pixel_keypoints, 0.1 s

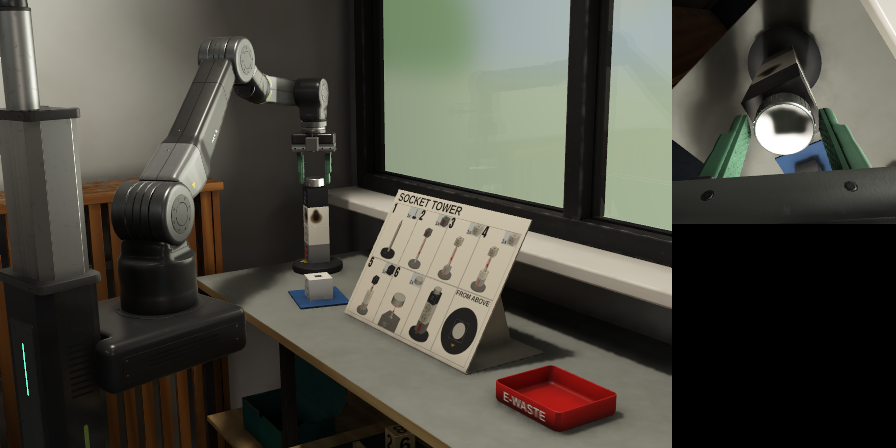R -56 -118 2148, 2 98 21, 99 0 -11, 57. Base. Camera 575, -2 -98 -21

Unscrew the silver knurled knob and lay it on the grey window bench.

R477363500472432499485431501 B500500500
